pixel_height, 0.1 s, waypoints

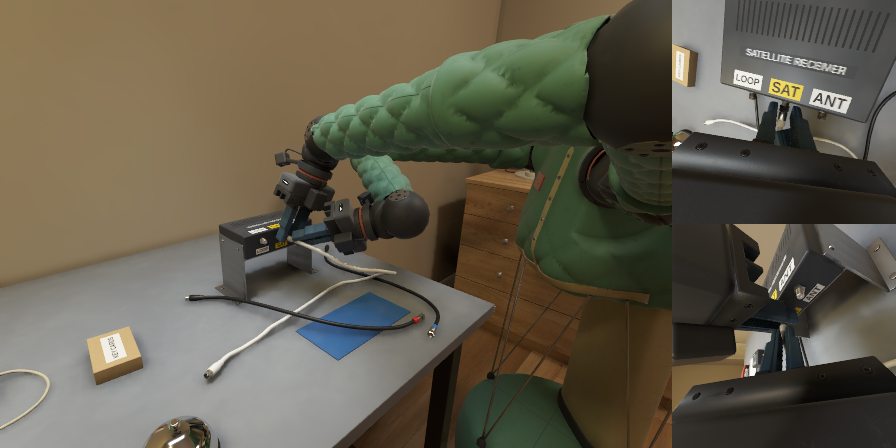R -66 256 668, -93 31 21, 37 80 48, 6. L -93 259 685, -38 92 -7, 67 33 67, 19. Camera 383, 1 32 95, 100 -2 0

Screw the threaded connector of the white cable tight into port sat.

R299237126501501499494 L286235124503500497500
